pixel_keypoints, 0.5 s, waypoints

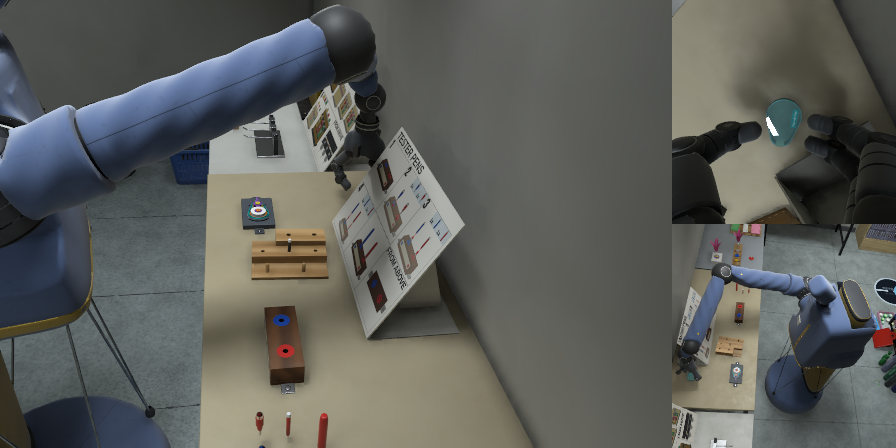R 62 -87 1520, -8 83 55, 86 34 -39, 54, tips 0 -39 163, 15 37 165, -15 37 165. Base. Camera 797, 7 -83 -55

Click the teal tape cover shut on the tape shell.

R526398507509450509534466504t500500500i500500500m500500500 B500500500
